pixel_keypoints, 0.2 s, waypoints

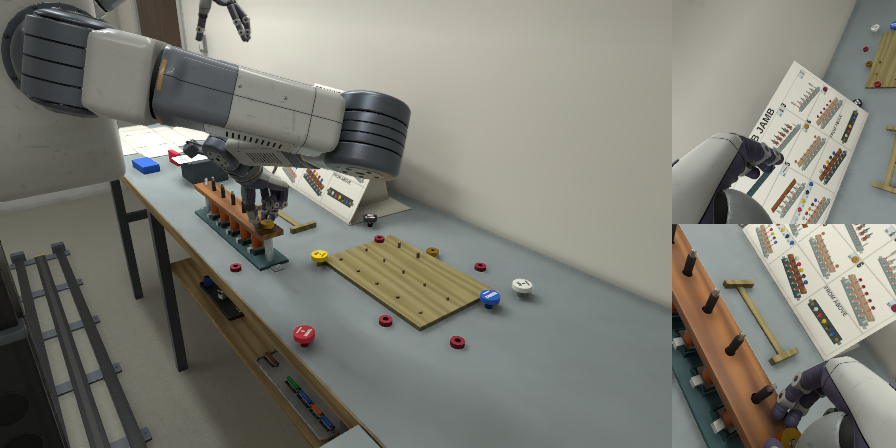R -154 -5 1002, 0 91 42, 42 -39 82, 16, tips 17 34 122, 23 66 124, 6 65 123, -10 40 63, -21 39 57. L -289 -475 1216, 0 91 42, -100 -2 6, 96, tips 15 12 123, 21 -106 124, 4 -106 125, -13 -107 122, -28 -104 102. Base. Camera 509, -1 -91 -42

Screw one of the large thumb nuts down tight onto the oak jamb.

R427413492424503485437489499t497486503i501506501m500507502r500500502l500500502 L381144500 B500500500
